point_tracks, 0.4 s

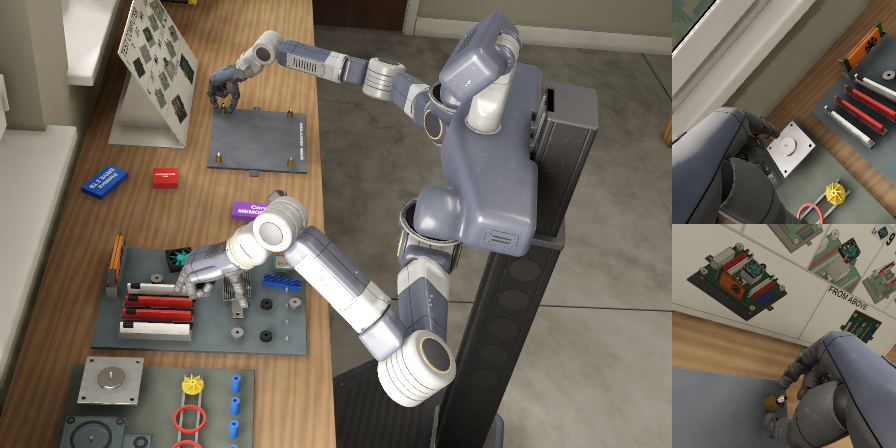R -302 -316 2224, -11 74 66, -92 -33 22, 15, tips 15 26 124, 15 68 126, 6 43 74, -10 40 66, -21 39 60. L -213 119 1415, -11 74 66, 97 21 -8, 72, tips 15 12 123, 15 -105 124, 6 -44 74, -10 -40 66, -21 -39 60. Base. Camera 1293, 11 -74 -66
0: (223.4, 66.3, 2.145)
1: (228.0, 107.1, 2.221)
2: (216.6, 103.2, 2.228)
3: (0.015, 0.026, 0.124)
4: (0.015, 0.068, 0.126)
5: (0.006, 0.043, 0.074)
6: (-0.010, 0.040, 0.066)
7: (-0.021, 0.039, 0.060)
10: (210.6, 241.8, 1.336)
11: (236.0, 299.1, 1.411)
12: (184.1, 287.2, 1.419)
13: (0.015, 0.012, 0.123)
14: (0.015, -0.105, 0.124)
15: (0.006, -0.044, 0.074)
16: (-0.010, -0.040, 0.066)
17: (-0.021, -0.039, 0.060)
base: (0.000, 0.000, 0.000)

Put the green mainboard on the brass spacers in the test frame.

0: (223.5, 61.0, 2.135)
1: (228.1, 102.2, 2.210)
2: (216.6, 98.3, 2.217)
4: (0.015, 0.068, 0.125)
5: (0.006, 0.043, 0.073)
10: (210.5, 241.8, 1.336)
11: (235.9, 299.0, 1.411)
12: (184.1, 287.2, 1.419)
14: (0.015, -0.106, 0.124)
16: (-0.010, -0.041, 0.066)
